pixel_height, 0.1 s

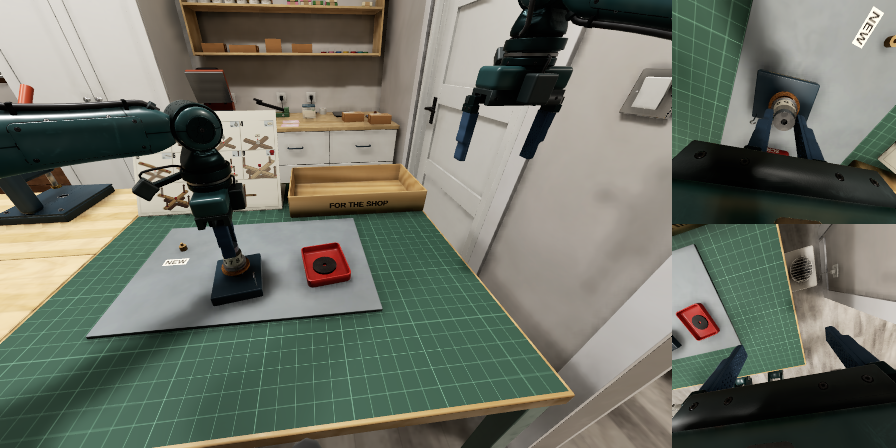R 268 122 412, 0 100 1, 100 0 10, 110. L -197 279 360, 0 100 0, -28 0 96, 30. Base. Camera 381, 0 54 84, 100 0 0

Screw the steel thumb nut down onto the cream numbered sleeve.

R494150259 L228244102500500500490 B500500500
